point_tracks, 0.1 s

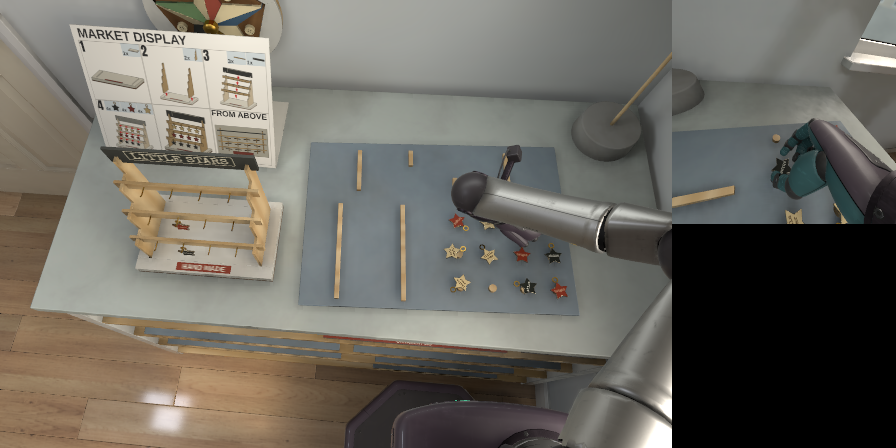R 406 -11 1018, 28 1 96, 84 49 -25, 14, tips 15 26 124, 15 67 125, 6 43 74, -10 40 66, -21 39 59. Base. Camera 988, -4 -38 -92
0: (529.9, 216.5, 0.903)
1: (515.8, 213.8, 1.022)
2: (530.8, 221.5, 1.014)
3: (0.015, 0.026, 0.124)
4: (0.015, 0.067, 0.125)
5: (0.006, 0.043, 0.074)
6: (-0.010, 0.040, 0.066)
7: (-0.021, 0.039, 0.059)
base: (0.000, 0.000, 0.000)

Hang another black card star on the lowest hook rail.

0: (528.0, 219.7, 0.914)
1: (513.7, 216.4, 1.034)
2: (529.7, 224.6, 1.025)
3: (0.015, 0.024, 0.124)
4: (0.015, 0.070, 0.125)
